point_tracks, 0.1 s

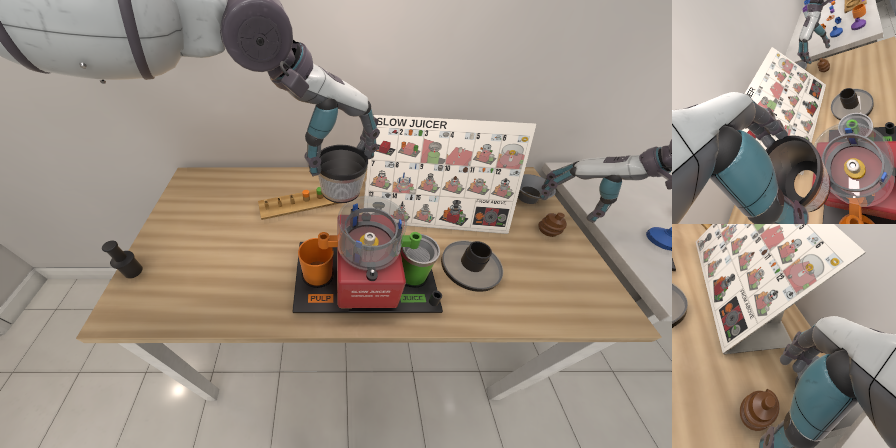R 626 -55 771, -2 67 74, -64 -57 51, 95, tips 21 0 153, 34 115 155, 9 116 155. L 8 -126 541, -1 67 74, -84 40 -37, 93, tips 22 -4 153, 34 -117 155, 9 -117 154. Base. Head 0 48. Camera 641, 0 -67 -74
0: (600.1, 165.9, 0.682)
1: (592.5, 214.6, 0.742)
2: (547.0, 191.4, 0.800)
3: (0.021, 0.000, 0.153)
4: (0.034, 0.115, 0.155)
5: (0.009, 0.116, 0.155)
10: (340.8, 91.3, 0.452)
11: (313.3, 165.6, 0.520)
12: (363.5, 146.7, 0.562)
13: (0.022, -0.004, 0.153)
14: (0.034, -0.117, 0.155)
15: (0.009, -0.117, 0.154)
base: (0.000, 0.000, 0.000)
head: (-0.001, 0.837)

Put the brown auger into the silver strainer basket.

0: (600.2, 165.7, 0.682)
1: (592.6, 214.4, 0.742)
2: (547.1, 191.3, 0.800)
10: (368.0, 101.0, 0.429)
11: (338.6, 175.5, 0.501)
12: (383.6, 158.8, 0.535)
13: (0.021, -0.016, 0.154)
14: (0.034, -0.110, 0.156)
15: (0.009, -0.111, 0.154)
head: (0.000, 0.836)
